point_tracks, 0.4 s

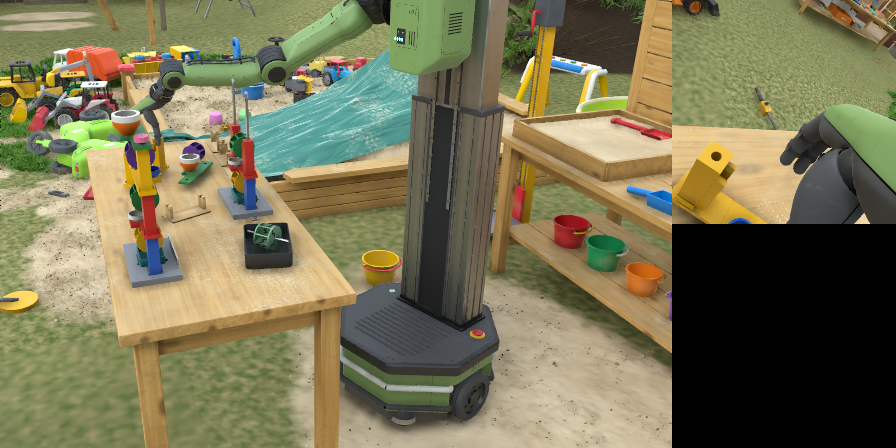R -557 -244 2056, 0 91 41, -95 -13 28, 73, tips 15 3 125, 21 91 126, 4 91 125, -13 91 121. Base. Camera 776, 1 -91 -42
0: (138.6, 98.2, 2.006)
1: (157.3, 140.4, 2.043)
2: (129.3, 137.2, 2.069)
3: (0.015, 0.003, 0.125)
4: (0.021, 0.091, 0.126)
5: (0.004, 0.091, 0.125)
6: (-0.013, 0.091, 0.121)
base: (0.000, 0.000, 0.000)

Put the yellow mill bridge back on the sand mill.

0: (140.1, 112.5, 2.023)
1: (158.5, 154.2, 2.060)
2: (130.8, 150.8, 2.086)
